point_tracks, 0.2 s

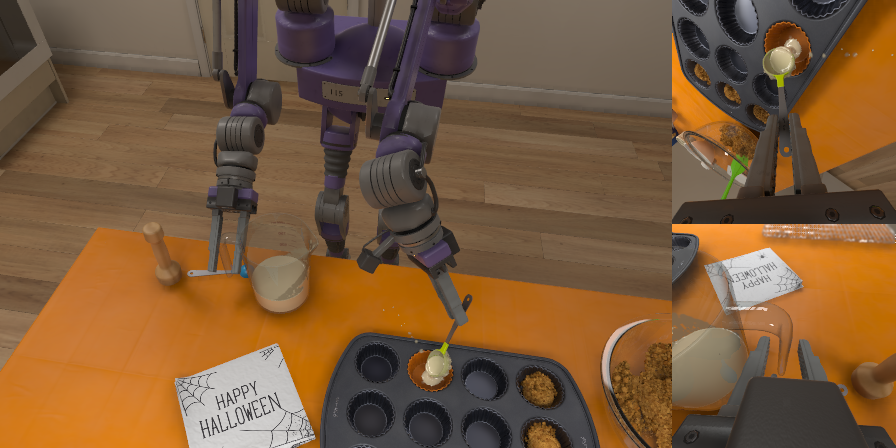R -194 74 882, -9 99 -15, -99 -7 14, 32. L 181 134 759, 44 81 39, -29 -28 91, 12. Camera 756, 0 -69 -72
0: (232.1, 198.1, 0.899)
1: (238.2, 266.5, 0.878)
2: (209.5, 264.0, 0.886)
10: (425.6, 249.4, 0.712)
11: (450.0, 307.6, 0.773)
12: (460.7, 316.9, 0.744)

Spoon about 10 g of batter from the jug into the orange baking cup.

0: (232.1, 198.1, 0.899)
1: (238.3, 266.4, 0.878)
2: (209.6, 264.0, 0.886)
10: (404.1, 252.6, 0.720)
11: (443.1, 307.1, 0.772)
12: (450.9, 314.8, 0.745)
